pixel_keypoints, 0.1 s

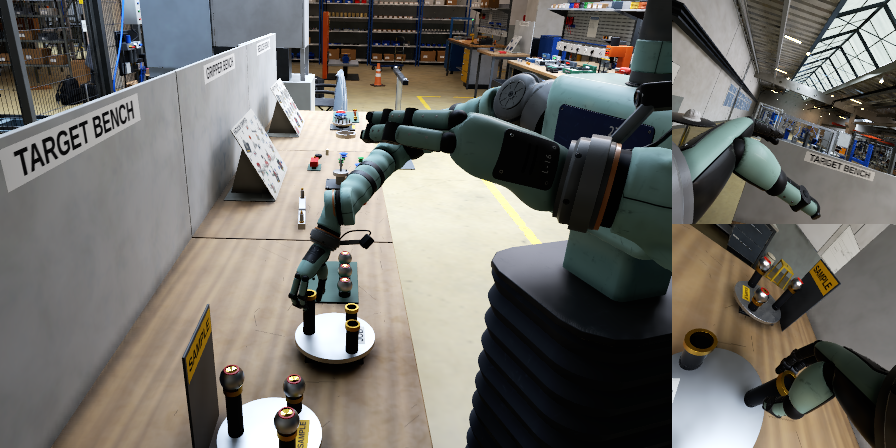R -52 158 1064, -2 92 39, -67 27 -69, 32, tips 13 17 105, 20 62 106, 5 61 105. L 73 -67 427, -47 -13 87, 85 22 49, 81, tips 13 10 103, 18 -89 104, 3 -89 105. Base. Camera 672, 2 -92 -39

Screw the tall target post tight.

R472532502477604503468619499t500500500i501500500m500500500 L704378500630403500538350500 B500500500
